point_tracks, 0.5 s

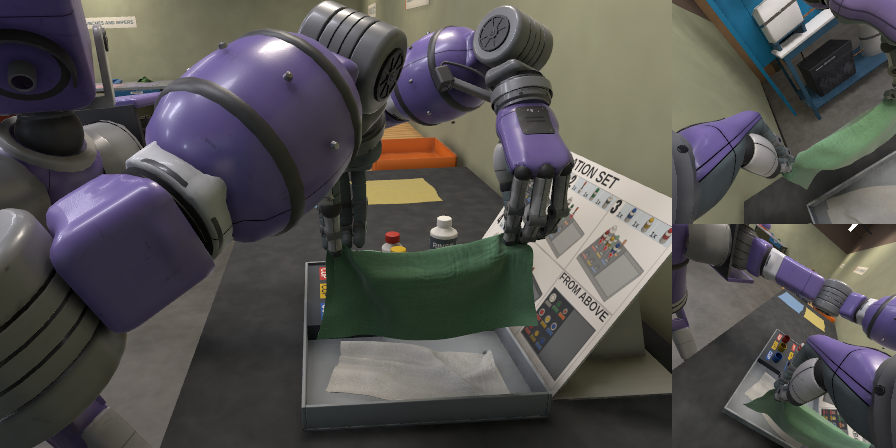R -2 17 557, 3 93 36, -4 -36 93, 0, tips 14 38 125, 21 51 126, 1 53 126, -13 47 121. L 200 9 563, 3 93 36, -3 -36 93, 0, tips 15 -44 124, 23 -50 126, 7 -51 125, -13 -47 122. Base. Camera 480, -3 -93 -36
0: (328.8, 129.8, 0.514)
1: (333.3, 242.3, 0.548)
2: (332.6, 235.3, 0.566)
3: (0.014, 0.038, 0.125)
4: (0.021, 0.051, 0.126)
5: (0.001, 0.053, 0.126)
6: (-0.013, 0.047, 0.121)
10: (526.3, 122.7, 0.520)
11: (511.7, 227.7, 0.572)
12: (518.2, 234.4, 0.554)
13: (0.015, -0.044, 0.124)
14: (0.023, -0.050, 0.126)
15: (0.007, -0.051, 0.125)
16: (-0.013, -0.047, 0.122)
base: (0.000, 0.000, 0.000)

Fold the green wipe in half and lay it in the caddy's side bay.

0: (331.6, 193.8, 0.494)
1: (335.8, 306.5, 0.528)
2: (335.0, 297.1, 0.547)
3: (0.021, 0.084, 0.098)
4: (0.018, 0.024, 0.111)
5: (0.005, 0.037, 0.118)
10: (536.9, 185.7, 0.500)
11: (520.7, 288.5, 0.553)
12: (527.9, 297.6, 0.534)
13: (0.021, -0.085, 0.099)
14: (0.018, -0.023, 0.111)
15: (0.005, -0.038, 0.119)
